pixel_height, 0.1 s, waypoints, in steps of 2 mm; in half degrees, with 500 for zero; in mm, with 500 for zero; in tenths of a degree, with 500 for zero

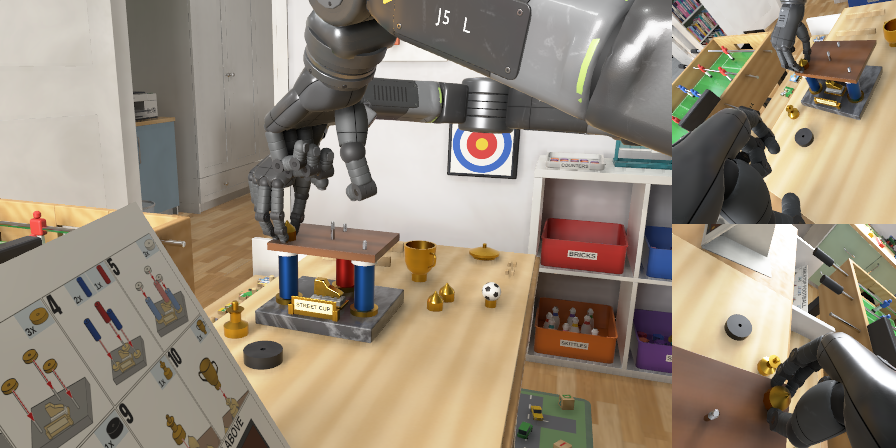R -75 241 895, 0 100 1, -59 1 -81, 17, tips 14 30 124, 24 63 125, 6 61 125, -10 40 64, -21 39 58. L 2 124 580, 12 99 8, 53 0 -85, 28, tips 16 -17 107, 16 -76 108, 6 -44 74, -10 -40 66, -21 -39 60. Base. Camera 1125, 0 25 97, 100 0 0

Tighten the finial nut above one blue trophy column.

R285229442500582500485t504523492i498489496m500490495r500500496l501500497 L336197500500500500499t500501500i500500500m500500500r500500500l500500500 B500500500
